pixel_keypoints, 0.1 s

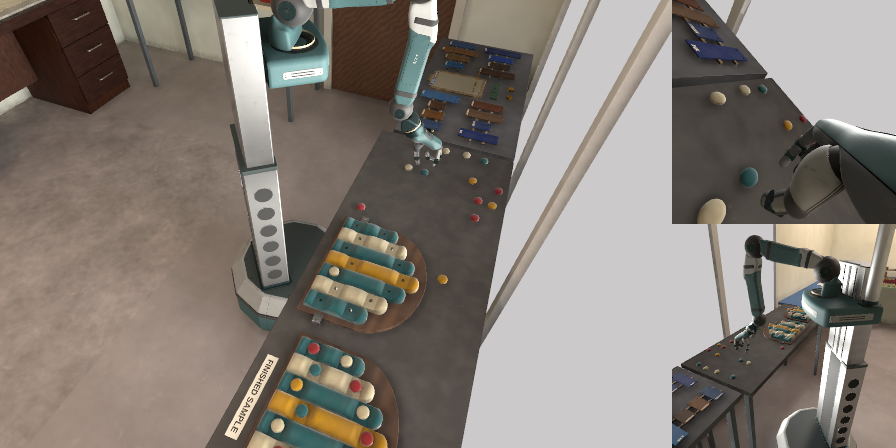R 308 -212 1455, -3 67 74, 98 15 -10, 23, tips 15 21 125, 15 73 125, 7 44 74. Base. Camera 997, 2 -67 -74

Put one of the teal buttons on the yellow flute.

R595367518581407518596410518t500500500i500500500m500500499
